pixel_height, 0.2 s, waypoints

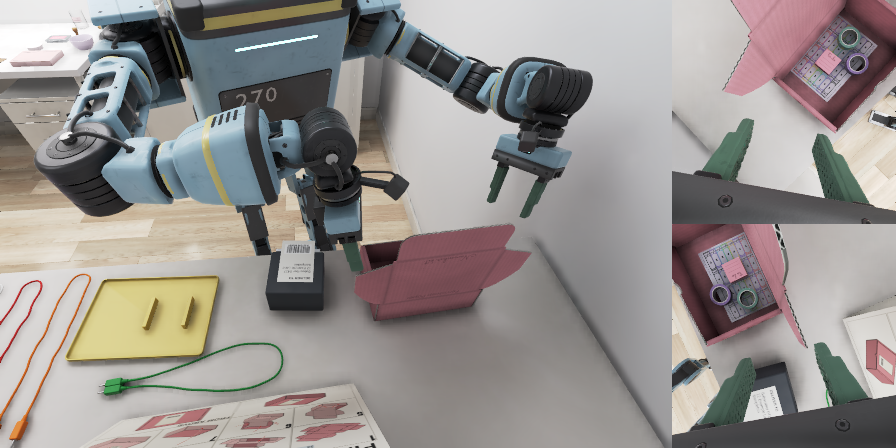R 39 457 360, 23 97 -9, -4 -8 -100, 58. L 340 457 474, -14 94 -32, -61 18 77, 58. Base. Camera 693, 1 74 67, 100 -1 0

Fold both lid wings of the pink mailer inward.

R359254238506484502500 L522218233506515500500
